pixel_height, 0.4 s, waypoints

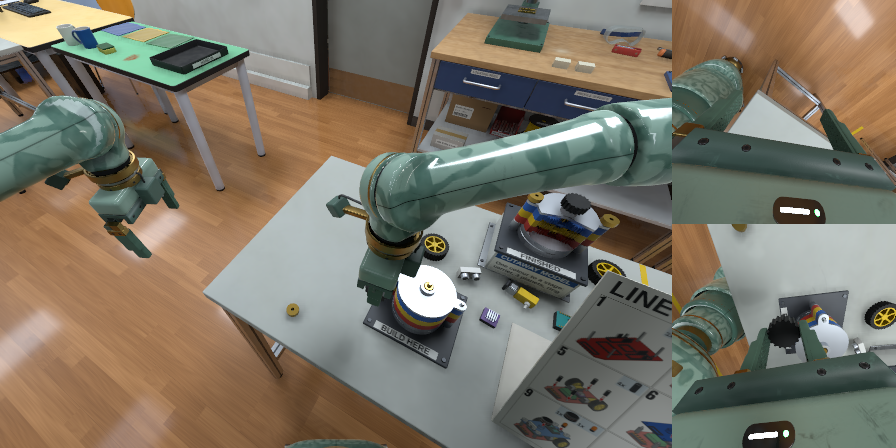R 70 416 219, -1 100 -1, 39 1 92, 41. L -340 420 347, 0 100 1, 7 -1 100, 110. Base. Head 0 50. Camera 568, 0 77 64, 100 0 0

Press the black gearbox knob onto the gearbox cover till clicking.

R433271156500496500460 L157225149500500500500 B500501500 E499501
